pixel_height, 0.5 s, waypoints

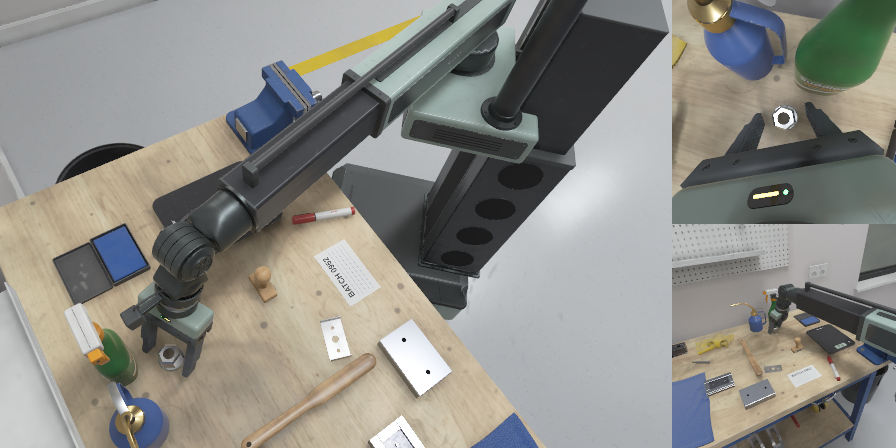R -178 885 229, -18 93 -33, -88 0 47, 71. Camera 910, 11 86 50, 99 -12 0

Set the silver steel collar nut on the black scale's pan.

R168355027500500500460
